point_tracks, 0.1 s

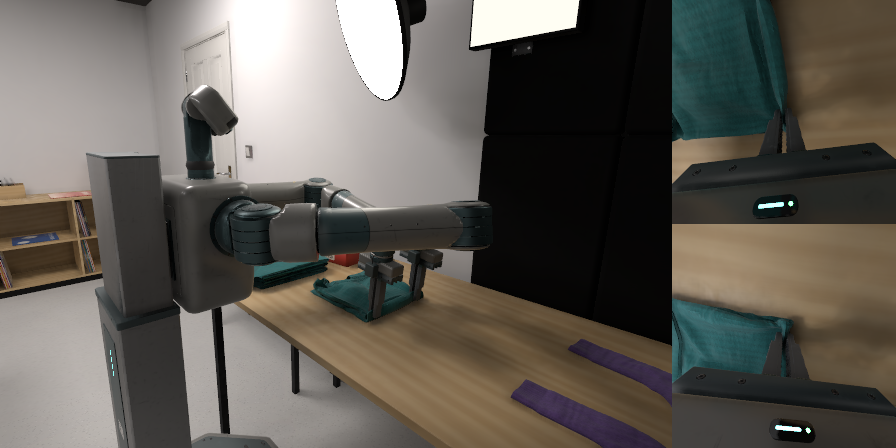R 251 227 1215, -7 95 31, 64 28 -71, 8. L 111 252 1091, -8 95 31, 65 28 -71, 7. Base. Camera 512, 0 -97 -22
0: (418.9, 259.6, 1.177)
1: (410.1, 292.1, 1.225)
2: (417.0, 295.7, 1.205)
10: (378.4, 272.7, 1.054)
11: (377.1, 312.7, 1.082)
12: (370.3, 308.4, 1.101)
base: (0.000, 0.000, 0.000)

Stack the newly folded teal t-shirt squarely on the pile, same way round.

0: (418.0, 256.3, 1.178)
1: (409.5, 289.2, 1.224)
2: (415.6, 292.3, 1.207)
10: (377.1, 268.9, 1.056)
11: (374.8, 308.3, 1.086)
12: (369.8, 305.2, 1.100)
